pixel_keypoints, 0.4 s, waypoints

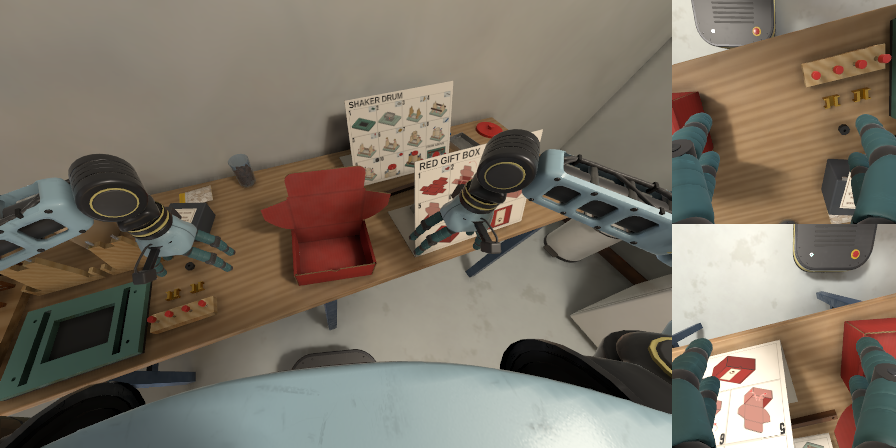R 244 36 499, 1 56 83, -100 8 -4, 112, tips 19 -66 131, 19 67 131, -19 67 131, -19 -66 131. L -295 79 473, -1 57 82, -100 7 -5, 112, tips 18 66 131, 19 -66 131, -19 -66 131, -19 66 131. Base. Head -5 56. Camera 650, 0 -56 -83

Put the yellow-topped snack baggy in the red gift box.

R633472499634519498580527499t500500500i500500500m500500500r500500500 L323509500328559500392550500t500500500i500500500m500499500r500500500 B509566419
